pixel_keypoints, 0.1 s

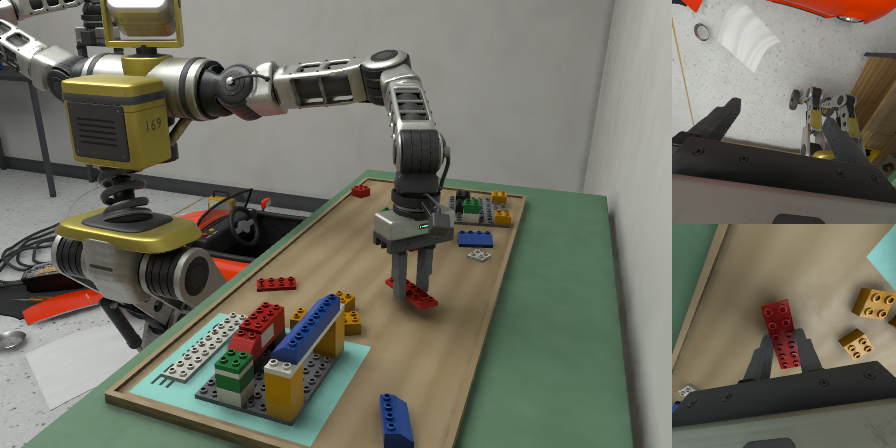R 114 94 870, 0 93 37, -89 17 -43, 31. L -633 -409 1563, 0 93 37, 92 14 -35, 110. Base. Camera 1272, 0 -93 -37

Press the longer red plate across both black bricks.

R585444539587552529577554545 L262206500
